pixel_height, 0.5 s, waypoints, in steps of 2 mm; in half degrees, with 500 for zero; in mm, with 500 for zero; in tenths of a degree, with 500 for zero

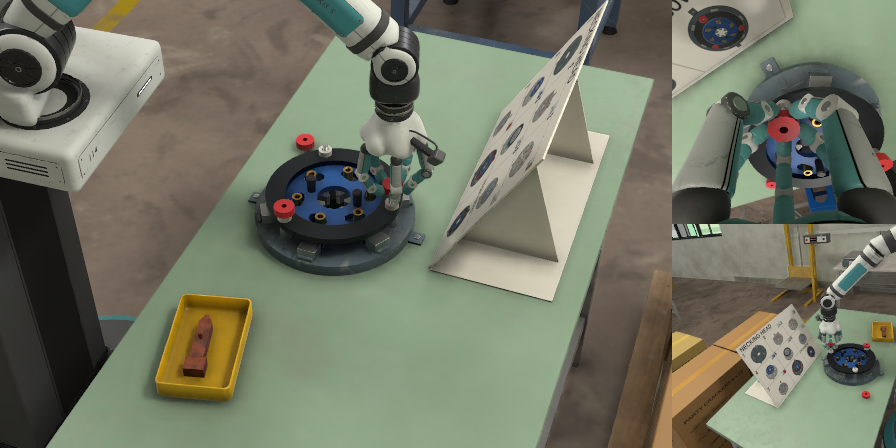R 68 1198 1381, 0 100 0, -97 0 25, 28, tips 0 -23 146, 22 -7 146, 13 18 146, -13 18 146, -21 -7 146. Base. Camera 2108, -1 68 73, 100 2 0

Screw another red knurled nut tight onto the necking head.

R391193445501513500486t500506497i491503495m495493496r505493496l508503496 B500500500
